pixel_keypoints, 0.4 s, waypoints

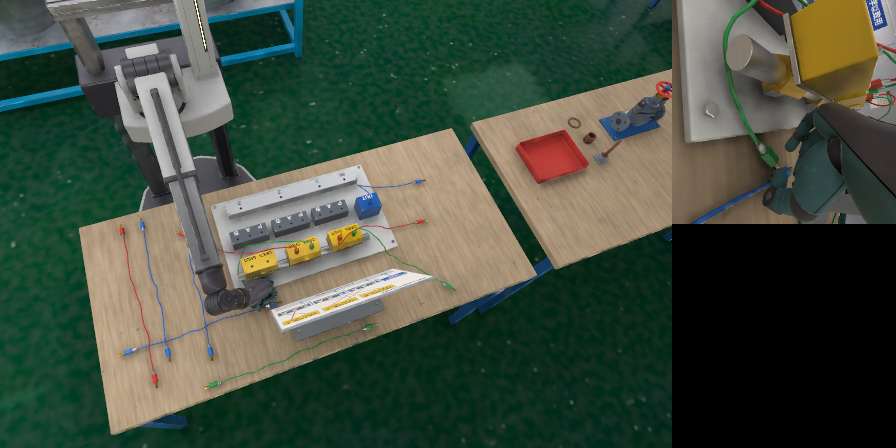R -228 254 1480, 32 58 75, 51 -77 38, 9, tips 17 28 104, 18 68 105, 6 36 87, -8 31 78, -18 32 70. Base. Camera 2276, 9 -43 -90

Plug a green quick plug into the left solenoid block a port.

R414588512427620510434606513t500501500i500500500m500500500r500499499l500500500 B500500500
